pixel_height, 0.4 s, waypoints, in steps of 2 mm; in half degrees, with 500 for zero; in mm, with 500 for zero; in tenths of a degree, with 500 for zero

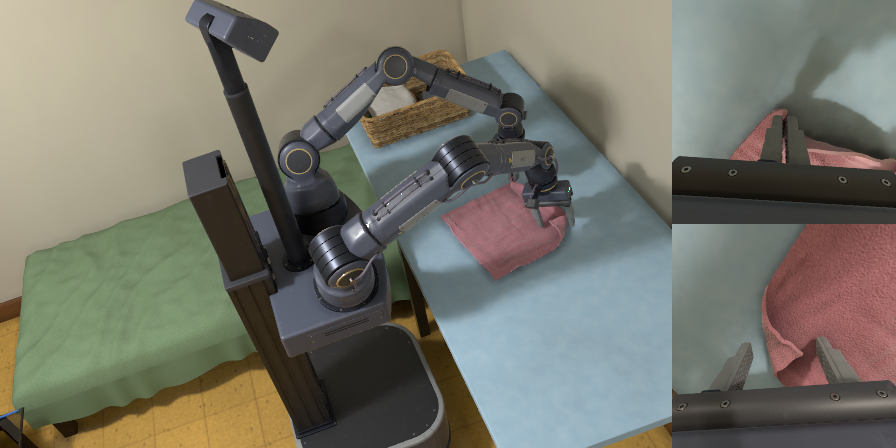R 272 1370 1314, 19 98 -8, -91 21 37, 70. L 198 1354 1496, 0 100 0, 83 0 -55, 3. Base. Camera 2201, -15 68 71, 98 22 0

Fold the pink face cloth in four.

R558220416 L513174424500500500501 B500500500
